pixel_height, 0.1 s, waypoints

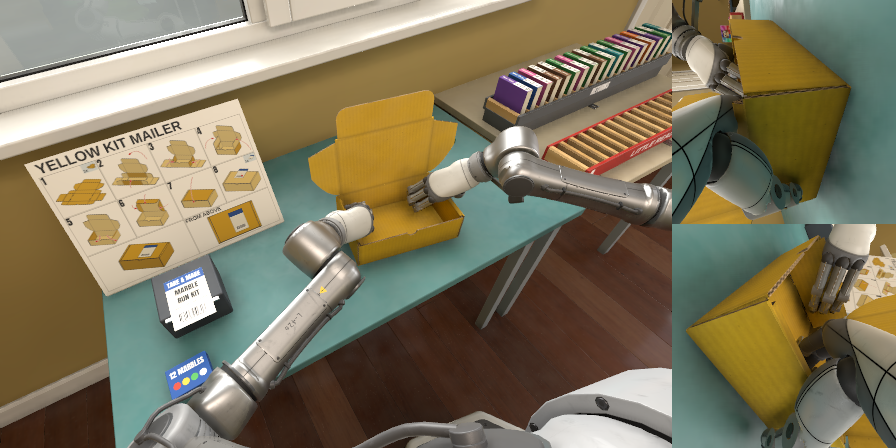R 190 627 618, -16 86 48, -96 -2 -29, 55, tips 13 15 134, 25 87 135, 6 87 136, -12 86 131. L -16 609 552, -23 59 77, -96 1 -29, 21, tips 16 -35 134, 25 -75 136, 7 -69 135, -12 -62 133. Base. Camera 649, -5 75 66, 100 7 0

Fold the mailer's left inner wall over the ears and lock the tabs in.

R430203014500500497498t500500501i503495500r500500500 L345220039499499500479t502476491i499515496m500508497r500497499 B500500500
